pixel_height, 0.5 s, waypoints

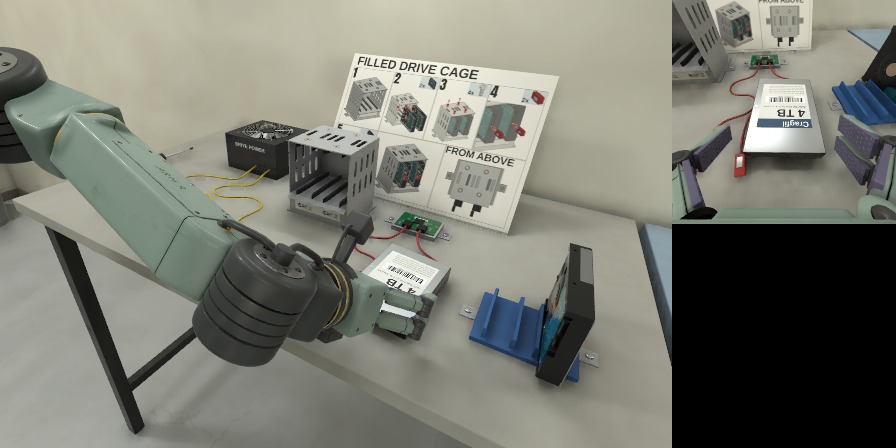R 70 320 376, 49 53 69, 81 0 -58, 120. Base. Camera 368, 2 51 86, 100 -4 0

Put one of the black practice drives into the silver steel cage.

R383293027500500500500 B500500500
